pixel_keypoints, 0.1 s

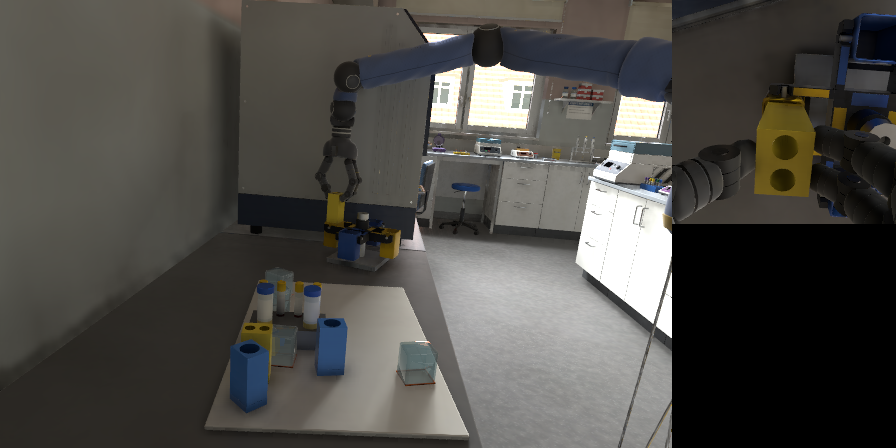R 3 -95 1493, -7 97 23, 91 16 -38, 33, tips 0 -28 176, 15 27 177, -15 27 178. Base. Camera 463, 7 -97 -24

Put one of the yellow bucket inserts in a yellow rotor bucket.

R503399500494454498506457502t500512496i500491498m500489497 B500500500
